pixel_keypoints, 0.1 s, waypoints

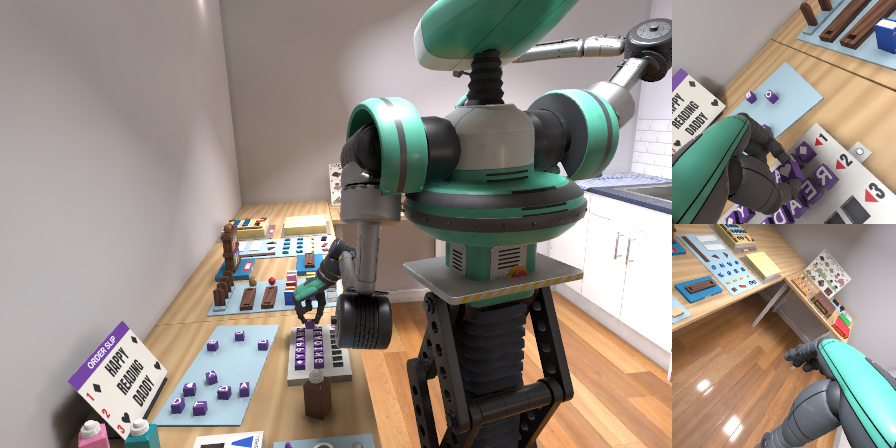R 384 -267 1257, 5 97 25, -30 -22 93, 96, tips 15 -12 123, 21 106 124, 4 106 125, -13 107 122, -28 104 102. L -70 256 1144, 5 96 26, 99 -1 -17, 9, tips 15 -30 124, 15 -64 125, 7 -44 63, -10 -42 56, -22 -42 51. Base. Camera 606, -5 -97 -25

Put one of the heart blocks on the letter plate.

R629301500640365501617363501 L487576520494637520486638516t501489497i502511497m500500500r500500500l500500500 B500500500
